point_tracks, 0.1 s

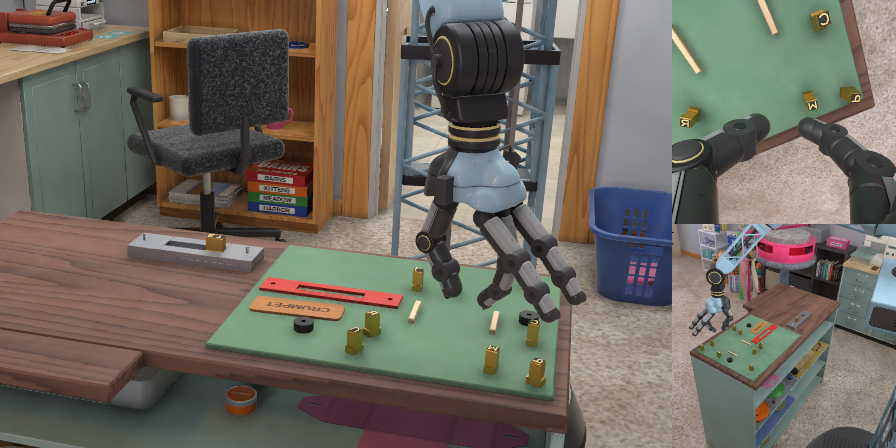R 164 76 1094, 2 95 32, 74 20 -64, 26, tips 0 -25 176, 30 124 157, 0 24 178, -30 124 157. Camera 1359, 3 -94 -35
0: (471.5, 191.0, 1.056)
1: (453.2, 280.4, 1.109)
2: (484.5, 289.5, 1.080)
3: (0.000, -0.025, 0.176)
4: (0.030, 0.124, 0.157)
5: (0.000, 0.024, 0.178)
6: (-0.030, 0.124, 0.157)

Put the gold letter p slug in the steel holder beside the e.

0: (514.7, 207.7, 1.021)
1: (493.1, 300.1, 1.072)
2: (528.3, 308.7, 1.046)
3: (0.000, -0.025, 0.175)
4: (0.030, 0.124, 0.158)
5: (0.000, 0.023, 0.178)
